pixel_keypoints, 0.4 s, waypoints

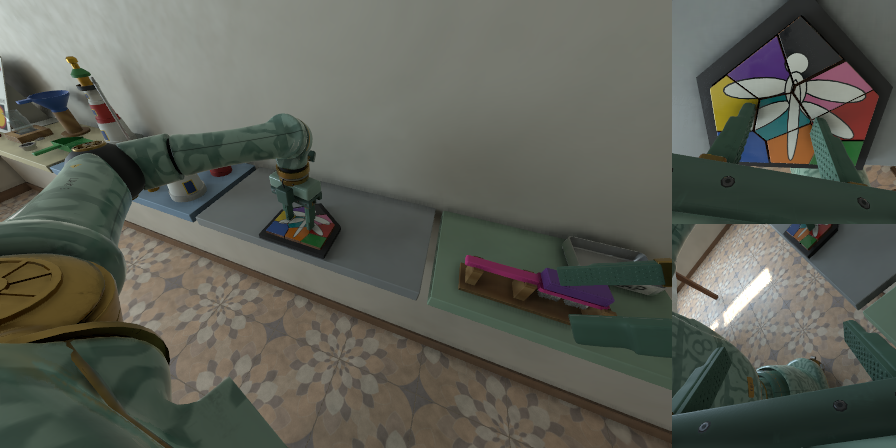R 231 69 228, -75 18 64, 62 -18 77, 110. L -90 -11 605, 0 73 68, 84 37 -40, 55. Camera 435, 0 -73 -68

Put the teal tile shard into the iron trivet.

R918613499 L457425489473496493453481489
